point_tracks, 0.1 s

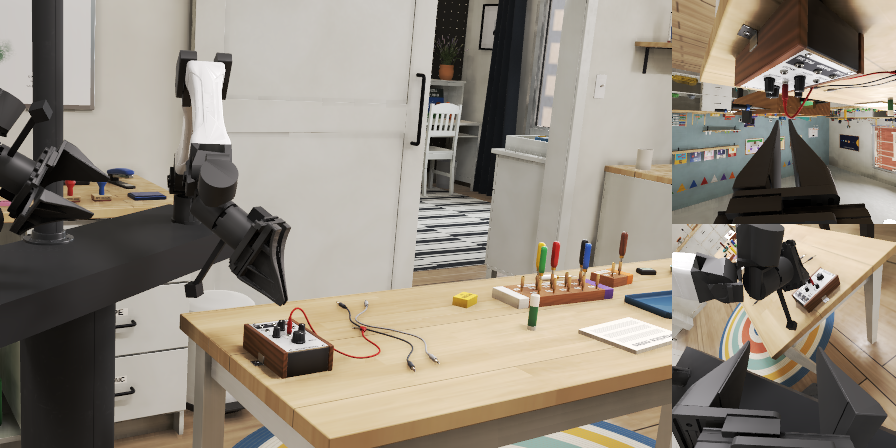R -361 -45 1225, 78 49 39, -11 72 -69, 75. L -88 114 1265, 76 61 -23, 33 -7 94, 10. Camera 475, 7 -98 -21
0: (17.8, 150.8, 1.179)
1: (102.4, 171.4, 1.258)
2: (82.4, 215.6, 1.193)
10: (220.8, 249.1, 1.293)
11: (281.6, 295.5, 1.280)
12: (273.7, 298.5, 1.251)

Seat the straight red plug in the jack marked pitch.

0: (17.7, 150.7, 1.179)
1: (102.3, 171.3, 1.258)
2: (82.3, 215.5, 1.193)
10: (220.6, 247.2, 1.294)
11: (282.9, 293.0, 1.288)
12: (271.5, 297.2, 1.246)
